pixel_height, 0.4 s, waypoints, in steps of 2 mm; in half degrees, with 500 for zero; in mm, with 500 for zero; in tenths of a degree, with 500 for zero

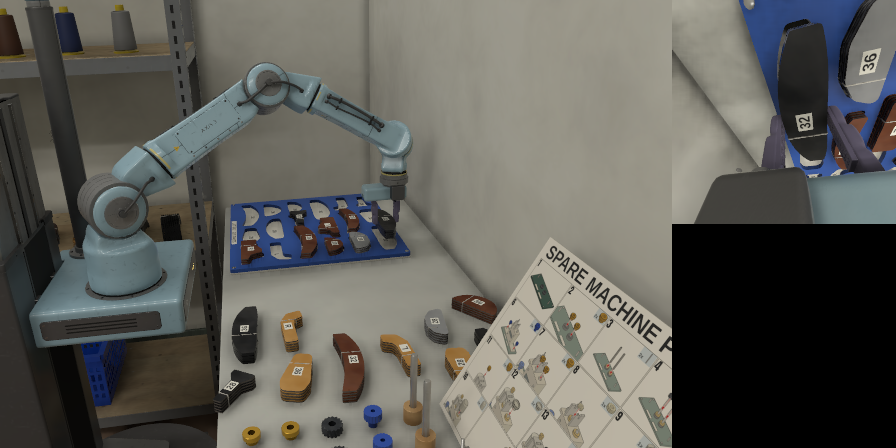R 128 523 1345, 0 100 0, -99 0 -16, 42. Base. Camera 1367, -1 37 93, 100 3 0

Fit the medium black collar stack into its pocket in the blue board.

R393220417500500500492
